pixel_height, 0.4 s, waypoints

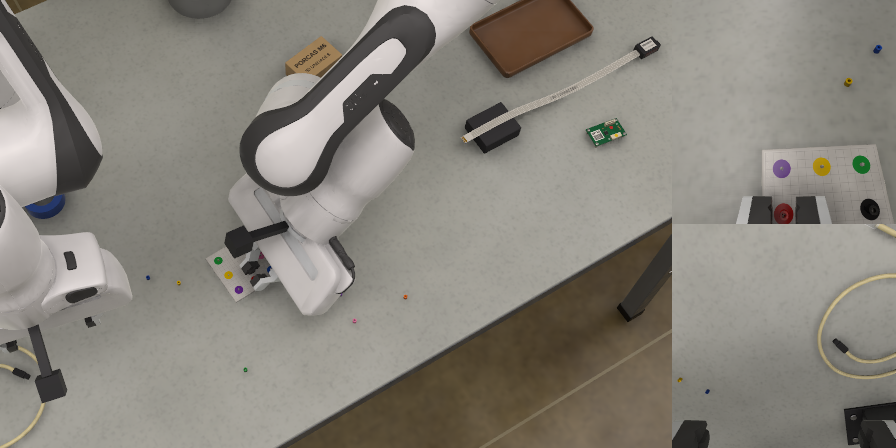R -296 1094 402, 4 100 -2, -95 3 -32, 80. L -77 1224 530, -61 70 -38, -53 0 85, 12. Camera 1248, 2 90 44, 100 -2 0

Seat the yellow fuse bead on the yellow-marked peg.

L224265044500505500500
